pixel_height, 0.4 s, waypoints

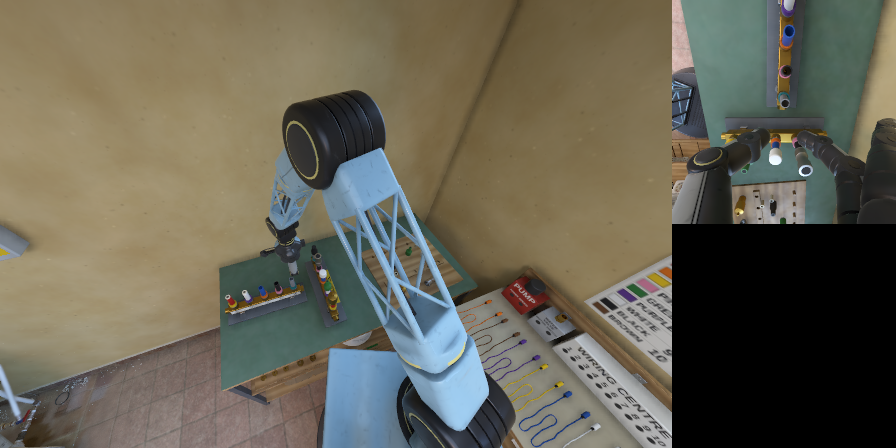R -184 814 522, -3 100 6, -32 -6 95, 35, tips 0 -31 176, 30 120 161, 0 28 178, -30 125 157. Base. Head 3 47. Camera 1103, 0 73 68, 100 0 0

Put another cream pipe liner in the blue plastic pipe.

R327257278500500499500t500500500i500502497m500500500r500500500 B500500500
